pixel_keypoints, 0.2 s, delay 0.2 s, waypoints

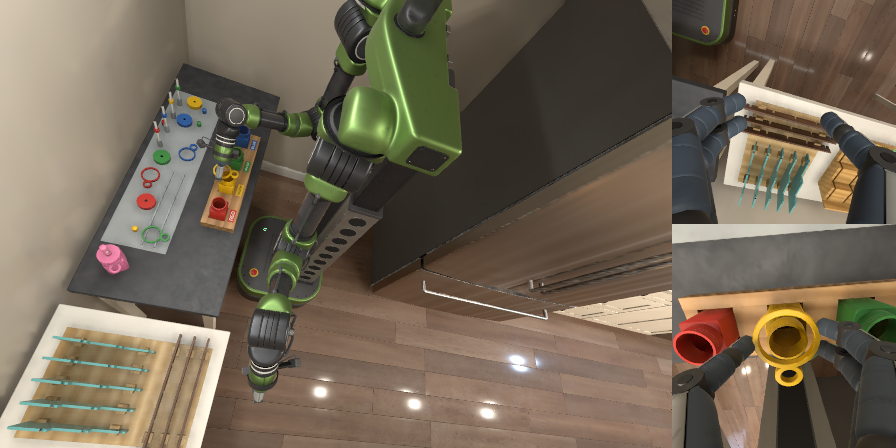R -403 -190 1133, -34 39 86, 10 -89 44, 55, tips 0 -35 145, 12 37 147, -12 37 146. L -198 364 794, -33 41 85, 9 91 -40, 70, tips 0 44 146, 12 -43 147, -12 -43 147. Base. Camera 2012, 33 -40 -85

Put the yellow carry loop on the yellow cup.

R393395516390434517394413512t500508499i500492499m500492499 L426715500420748498420685502t500500500i500500500m500500500 B500500500
